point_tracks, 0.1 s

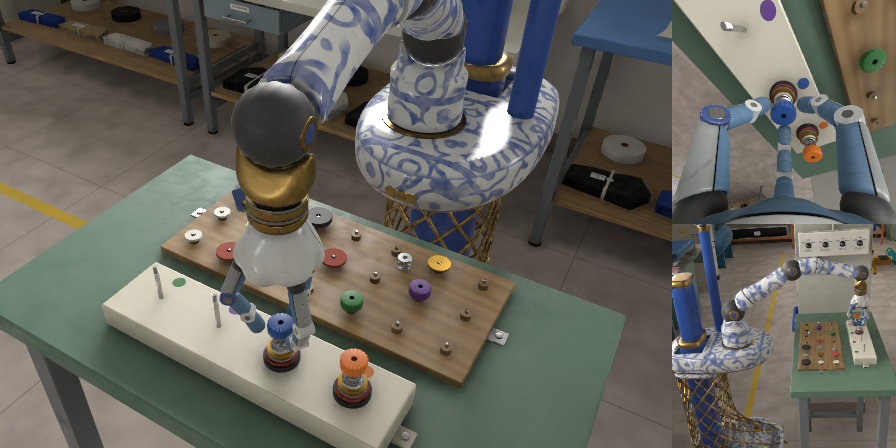R -61 110 702, -3 79 62, 100 2 2, 36, tips 0 -26 146, 23 13 146, -23 14 147. Base. Camera 1498, 2 -79 -62
0: (277.6, 239.1, 0.628)
1: (255.4, 320.9, 0.702)
2: (305.8, 321.8, 0.703)
3: (0.000, -0.026, 0.146)
4: (0.023, 0.013, 0.146)
5: (-0.023, 0.014, 0.147)
base: (0.000, 0.000, 0.000)

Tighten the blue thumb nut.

0: (276.5, 238.7, 0.628)
1: (258.3, 327.9, 0.693)
2: (300.3, 314.5, 0.711)
3: (0.000, -0.023, 0.146)
4: (0.020, 0.012, 0.146)
5: (-0.019, 0.010, 0.146)
